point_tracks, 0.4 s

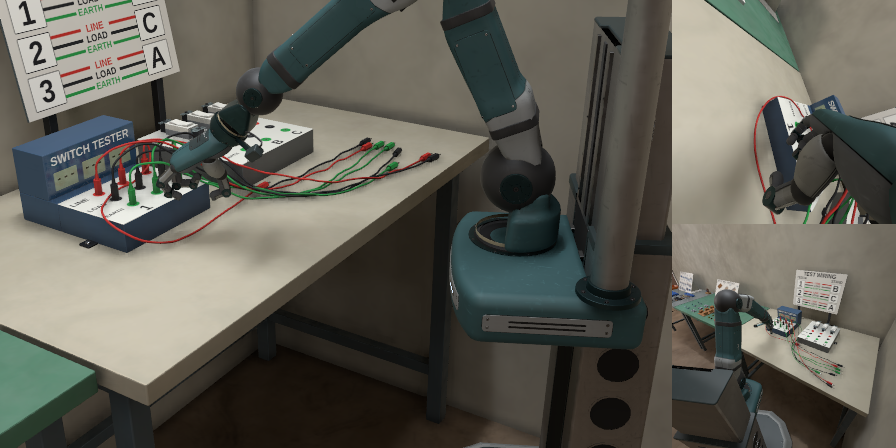R -241 -40 1497, -3 78 62, -100 1 -6, 30, tips 16 16 107, 16 78 108, 7 44 74. Base. Camera 667, -1 -90 -43
0: (190.4, 141.3, 1.423)
1: (209.9, 199.6, 1.499)
2: (180.8, 199.7, 1.496)
3: (0.016, 0.016, 0.107)
4: (0.016, 0.078, 0.108)
5: (0.007, 0.044, 0.074)
base: (0.000, 0.000, 0.000)

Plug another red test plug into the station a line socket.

0: (194.3, 156.4, 1.456)
1: (218.7, 217.3, 1.515)
2: (190.9, 217.6, 1.521)
3: (0.015, 0.016, 0.107)
4: (0.015, 0.078, 0.107)
